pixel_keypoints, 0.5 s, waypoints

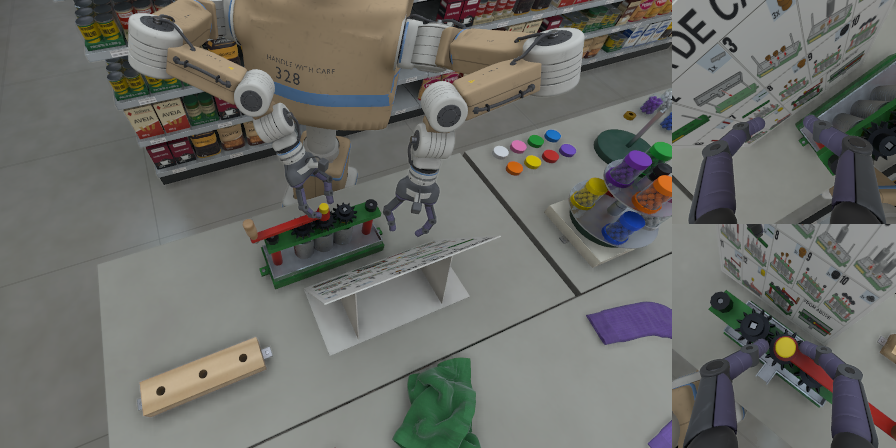R -31 -44 879, 42 71 56, -54 70 -48, 35, tips 0 -26 146, 0 26 147. L 168 11 854, -9 74 67, -98 -20 9, 45, tips 0 31 146, 0 -30 147. Base. Camera 944, 3 -54 -84

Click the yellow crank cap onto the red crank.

R468406466493456477481475480t500499500i500500500 L581446499556502500580508500t500500500i500500500 B500500501
